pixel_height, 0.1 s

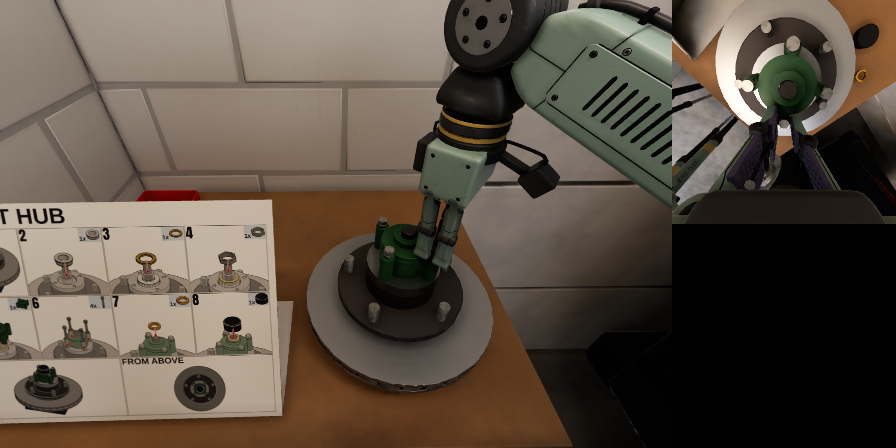R 132 280 291, 0 100 0, 63 0 78, 17. Base. Camera 488, 0 65 76, 100 0 0

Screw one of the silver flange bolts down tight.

R437243208500443500510 B500500500
